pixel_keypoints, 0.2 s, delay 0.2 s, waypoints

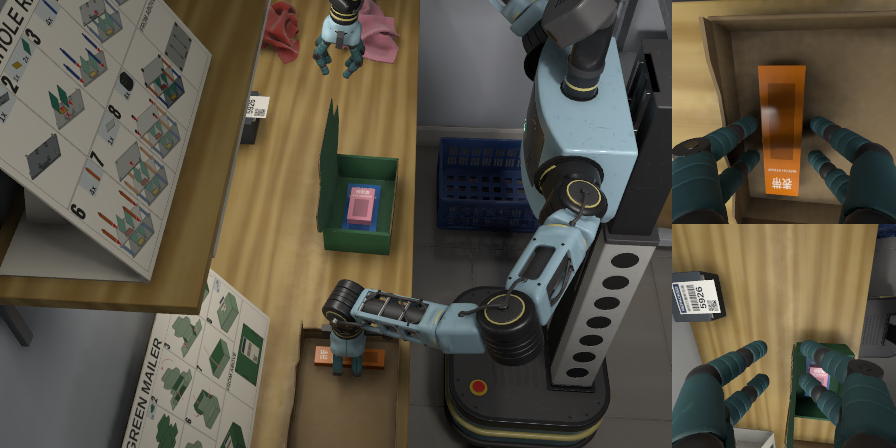R 3 -351 1767, -10 60 79, 99 16 0, 30, tips 19 -23 131, 19 23 131, -19 23 131, -19 -23 131. L 28 264 1592, 5 55 83, -9 83 -55, 48, tips 19 32 131, 19 -32 131, -19 -32 131, -19 32 131. Base. Camera 2235, -3 -62 -78

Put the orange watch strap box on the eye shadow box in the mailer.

R506198500491260500510265500t500500500i500500500m500500500r500500500 L511656502511722501514671503t500500501i500499500m500499500r500500499 B500500500
